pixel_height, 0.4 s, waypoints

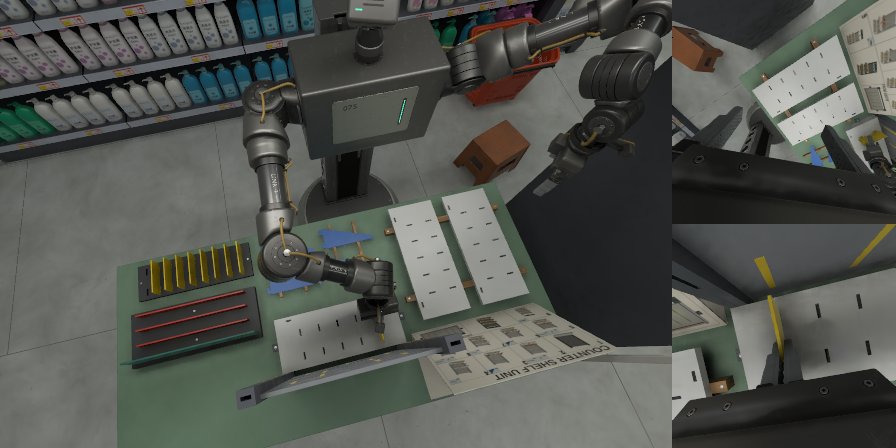R 119 1068 94, 8 93 -36, -97 0 -23, 3. L 517 731 417, 0 100 0, -52 0 -85, 110. Base. Camera 1109, -1 93 36, 100 1 0

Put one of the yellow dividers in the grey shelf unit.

R376320029500500500497 L547171378 B500500500
